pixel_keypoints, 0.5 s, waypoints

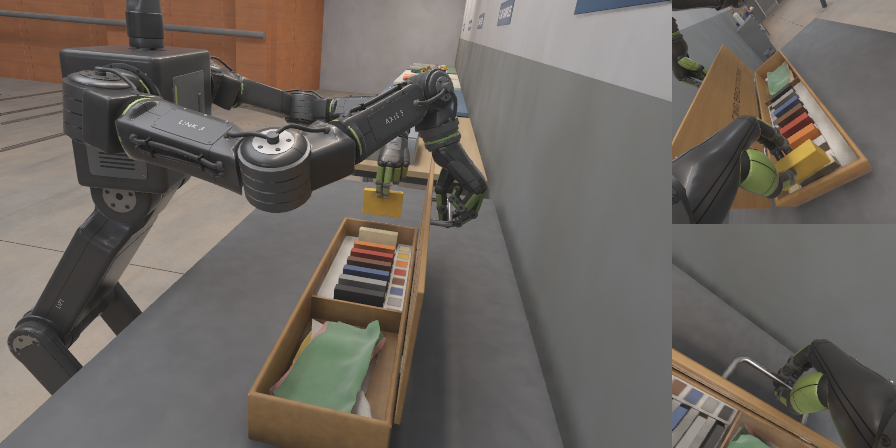R 197 -9 818, -26 87 42, 94 32 -9, 0, tips 14 42 123, 22 51 124, 5 51 123, -10 43 55, -22 42 51. L 120 -83 1175, -7 93 35, 18 -34 93, 14, tips 15 -31 124, 23 -61 125, 6 -60 125, -10 -43 56, -22 -42 51. Base. Camera 1357, 7 -92 -39

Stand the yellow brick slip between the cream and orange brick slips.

R635395498604487498615492498t501510497i499491496m500497499r500499500l501500500 L548408465543477461542481471t501476491i499510497m499515492r500500500l500500500 B500500500
